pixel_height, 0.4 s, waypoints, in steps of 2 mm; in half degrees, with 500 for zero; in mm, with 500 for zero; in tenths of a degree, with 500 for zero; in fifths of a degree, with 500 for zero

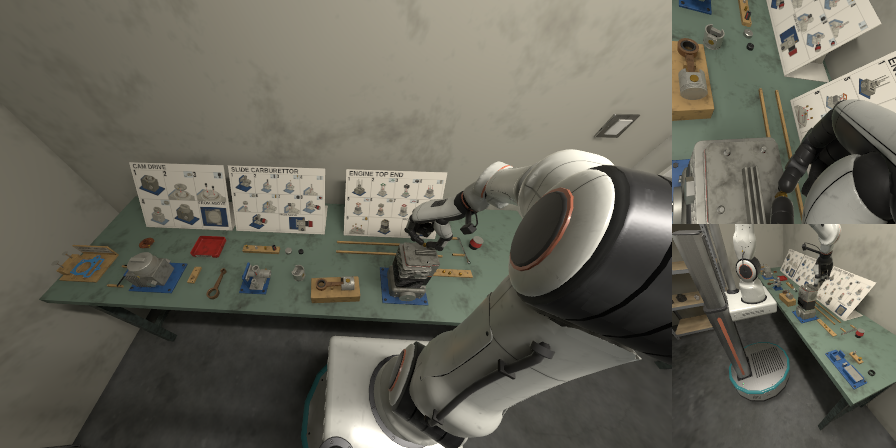R 289 601 423, 14 98 -15, -74 20 65, 0, tips 24 51 154, 26 79 157, 9 62 105, -14 57 93, -30 56 84. Base. Head 3 49. Camera 1634, 0 76 65, 100 0 0

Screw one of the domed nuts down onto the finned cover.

R424245516499568498501t502510496i502490495m500500493r500501493l501501494 B500500500
